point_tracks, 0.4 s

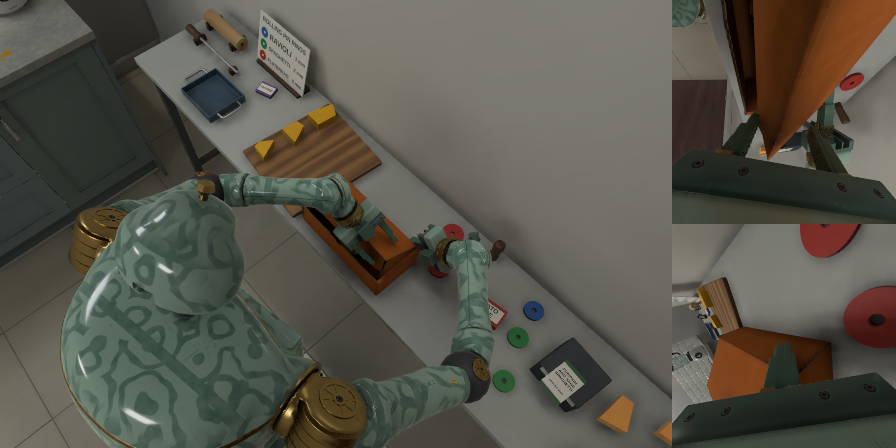R 203 47 1284, -47 -14 87, 47 80 38, 0. L 109 59 1197, 59 60 54, 72 -69 -1, 67. Base. Camera 1227, -1 -47 -88
0: (444.2, 249.8, 1.180)
1: (411.9, 238.0, 1.280)
2: (415.0, 244.0, 1.288)
10: (352.1, 217.2, 1.133)
11: (393.2, 235.1, 1.197)
12: (367.4, 260.0, 1.198)
base: (0.000, 0.000, 0.000)

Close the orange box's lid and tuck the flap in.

0: (444.0, 250.0, 1.180)
1: (411.7, 238.2, 1.281)
2: (414.8, 244.2, 1.289)
10: (348.3, 224.2, 1.145)
11: (391.7, 238.4, 1.208)
12: (363.9, 266.1, 1.213)
